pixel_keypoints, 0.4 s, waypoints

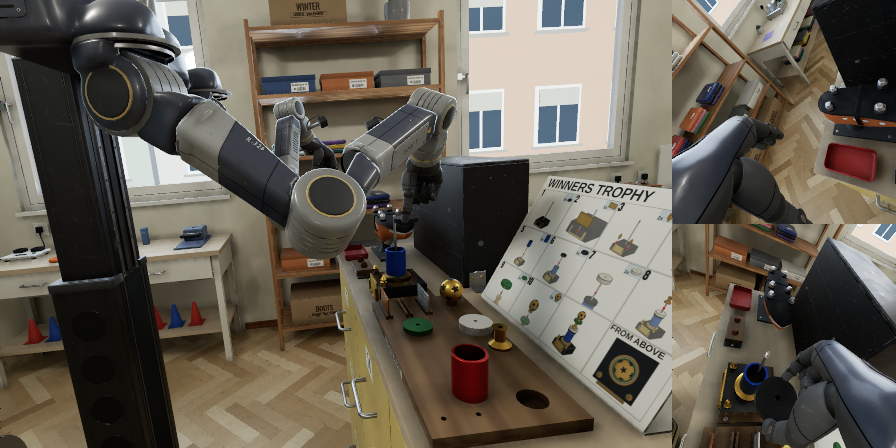R 153 -21 807, -14 96 26, 30 -21 93, 33, tips 15 13 124, 15 77 126, 6 45 63, -10 43 56, -22 42 51. L -35 -142 1198, 7 98 20, -64 20 -74, 96, tips 15 12 123, 21 -106 124, 4 -106 125, -13 -107 122, -28 -104 102. Base. Camera 361, -7 -98 -20

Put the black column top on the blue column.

R567388579557468584558465565t500512499i501489499m500500500r500500500l500500500 L485374500 B500500500
